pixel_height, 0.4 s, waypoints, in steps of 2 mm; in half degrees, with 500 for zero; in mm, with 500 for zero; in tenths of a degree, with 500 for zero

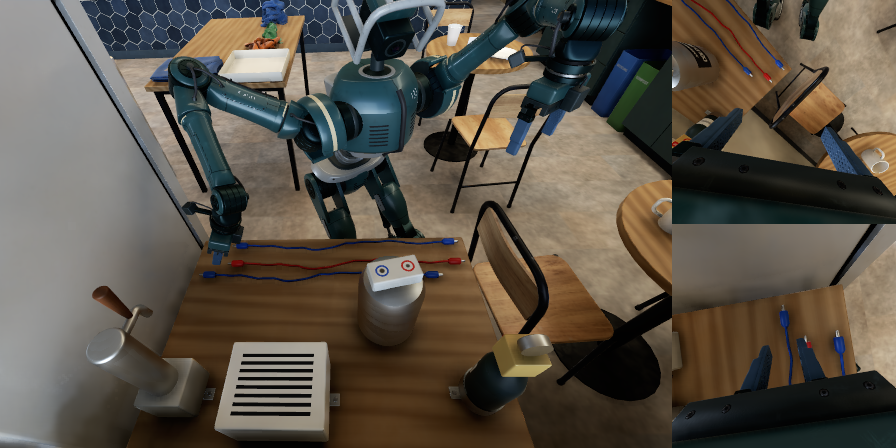R -332 633 476, -41 91 -1, -5 -1 100, 36. L 387 354 543, 0 100 0, 83 0 55, 110. Base. Camera 1487, -3 74 67, 100 4 0

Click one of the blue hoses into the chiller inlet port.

R204263402500507502500 L531137566
